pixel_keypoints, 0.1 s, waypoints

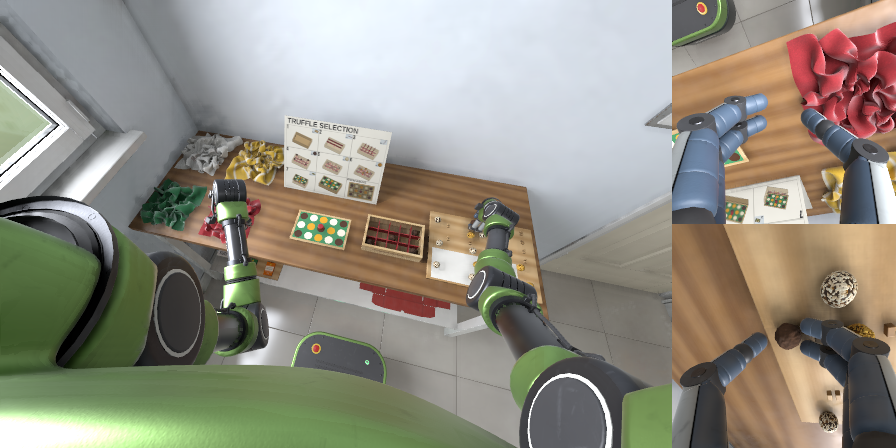R 561 -12 1012, 9 32 94, -41 88 -25, 31, tips 0 -25 146, 12 24 147, -12 23 146. L -340 -10 886, 0 49 87, -81 -51 29, 32, tips 0 25 145, 12 -24 146, -12 -24 147. Base. Camera 1709, 0 -49 -87

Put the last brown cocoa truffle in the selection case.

R652479502638489500635501503t500506500i500496500m500497501 L391466500399490499407499502t500499499i500501500m500500500 B499501500
